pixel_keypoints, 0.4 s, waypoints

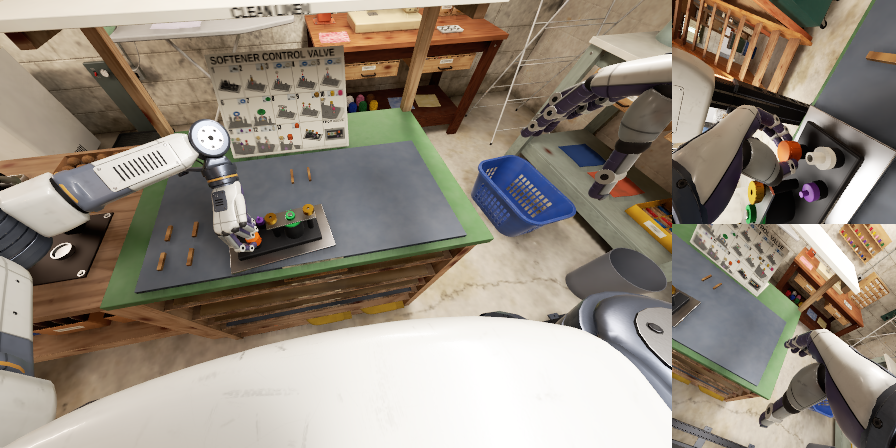R 294 -88 289, 0 55 84, -19 -82 54, 96, tips 15 -12 123, 21 106 124, 4 106 125, -13 107 122, -28 104 102. L -203 32 537, 35 53 77, 8 -84 54, 23, tips 16 -27 124, 23 -65 125, 6 -65 125, -10 -40 59, -21 -40 53. Base. Head -11 57. Camera 1389, 0 -54 -84

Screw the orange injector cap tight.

R847226494763447496696357496 L379468510418512491412526507t501478493i499511497m500509496r499498498l500498498 B500500500 E501500
